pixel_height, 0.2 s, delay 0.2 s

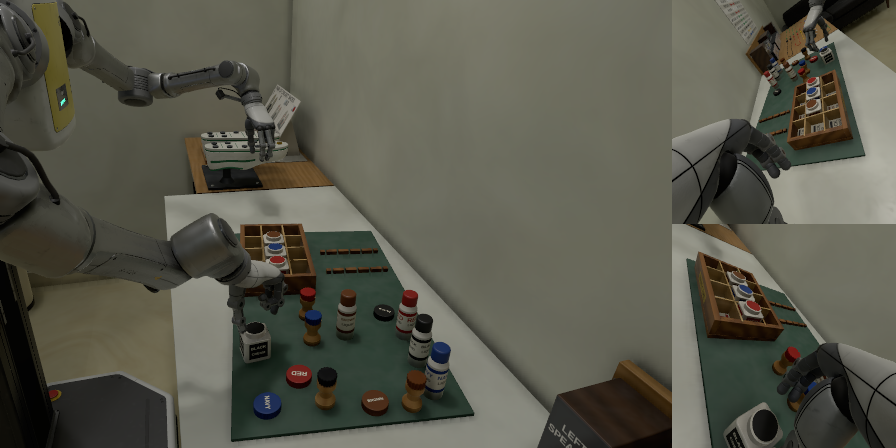R -111 534 704, 2 100 3, 60 -3 80, 59, tips 12 13 134, 26 88 135, 7 89 135, -11 43 71. L -210 425 1368, 0 100 0, -64 0 77, 60, tips 12 -13 134, 26 -89 136, 7 -89 135, -11 -44 71. Base. Camera 636, 3 43 90, 100 -7 0

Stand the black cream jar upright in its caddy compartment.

R255322081500499500485t502508500i500491500m500491500r500500500 L257152212500500500501t500500500i500500500m500500500r500500500 B500500500
